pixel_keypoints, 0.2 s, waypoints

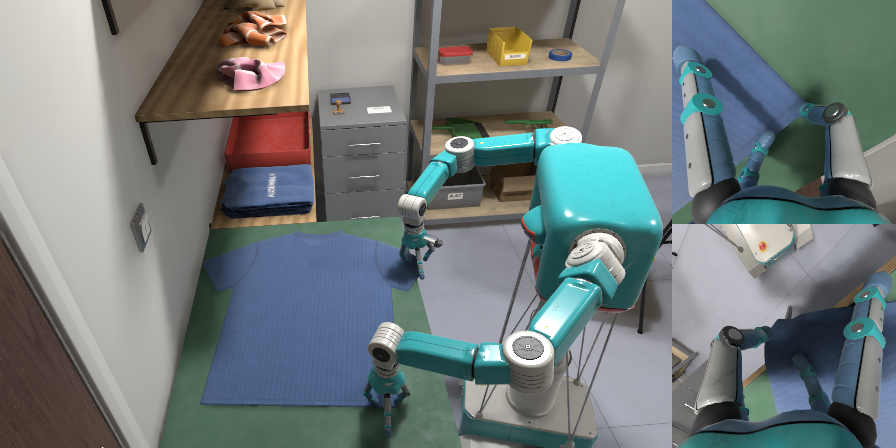R 264 115 1638, 17 78 60, -98 16 7, 35, tips 0 -25 123, 92 0 112, 0 24 123, -92 0 112. L 123 432 1231, 5 80 60, 100 -2 -6, 36, tips 0 25 123, 94 0 111, 0 -24 123, -94 0 111. Base. Camera 1112, -4 -79 -61

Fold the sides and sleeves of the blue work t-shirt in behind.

R576509500589549500569554501t500500500i503500497m500502501r496500496 L549716500558761500538761500t500500500i503500497m500500500r497500497 B500500500
